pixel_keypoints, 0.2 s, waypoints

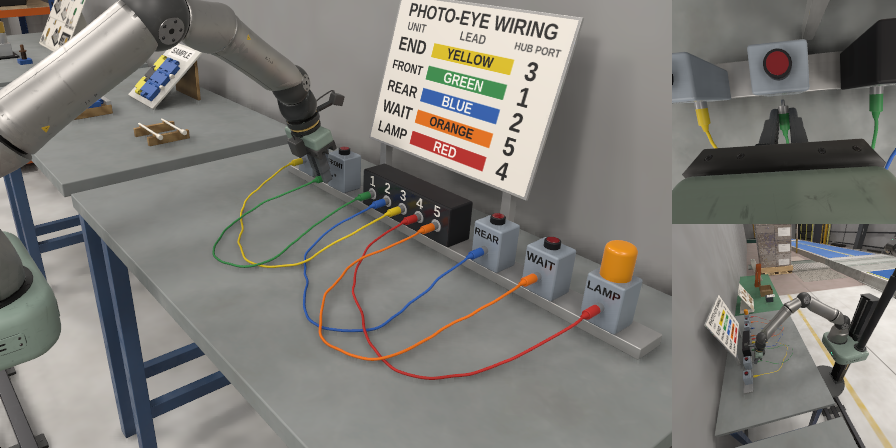R -28 -107 1375, 28 75 60, 60 36 -72, 14. Base. Camera 573, 0 -90 -44

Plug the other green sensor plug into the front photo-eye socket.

R473355504487422500492426508 B500500500
